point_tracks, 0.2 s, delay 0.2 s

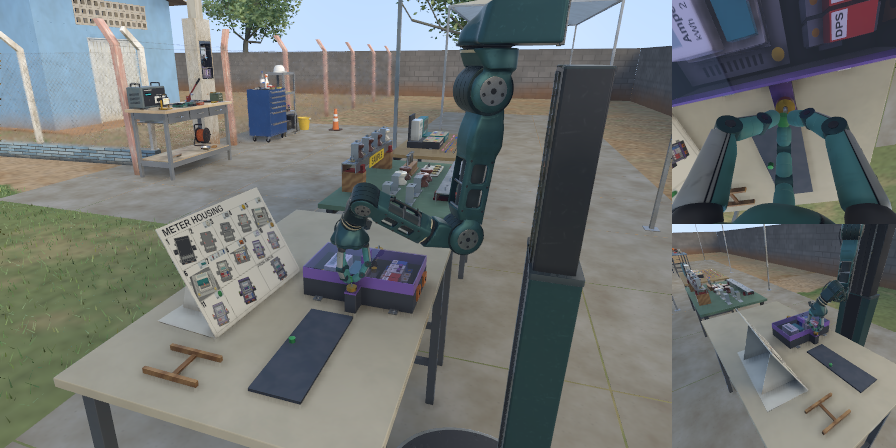R 37 140 1207, 1 94 34, 46 30 -84, 9, tips 0 -14 151, 11 7 151, -9 5 151. Base. Camera 646, 0 -94 -34
0: (349.0, 233.4, 1.167)
1: (346.2, 273.6, 1.219)
2: (351.5, 278.0, 1.195)
3: (0.000, -0.014, 0.151)
4: (0.011, 0.007, 0.151)
5: (-0.009, 0.005, 0.151)
base: (0.000, 0.000, 0.000)

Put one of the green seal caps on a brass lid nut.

0: (351.2, 232.5, 1.169)
1: (349.3, 273.2, 1.219)
2: (352.6, 276.3, 1.201)
3: (0.000, 0.003, 0.142)
4: (-0.008, -0.008, 0.136)
5: (0.008, -0.005, 0.140)
